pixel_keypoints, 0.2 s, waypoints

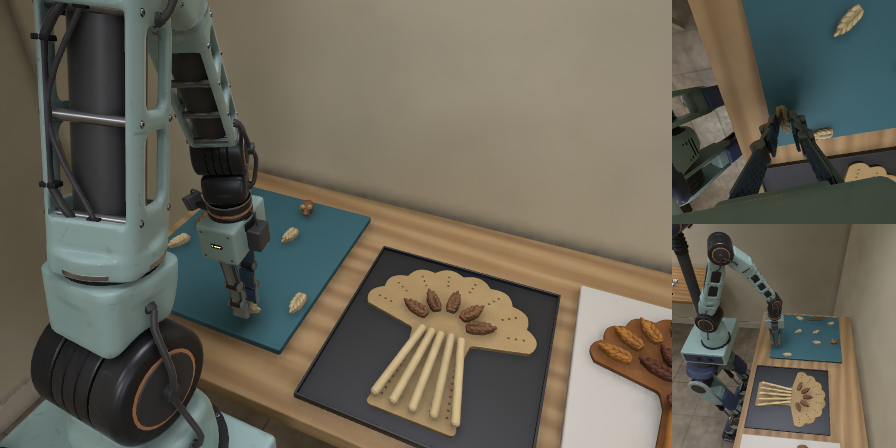R -148 124 841, 1 79 61, 34 -58 74, 21. Base. Camera 674, -1 -80 -60

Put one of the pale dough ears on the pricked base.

R422523493424619494434598490
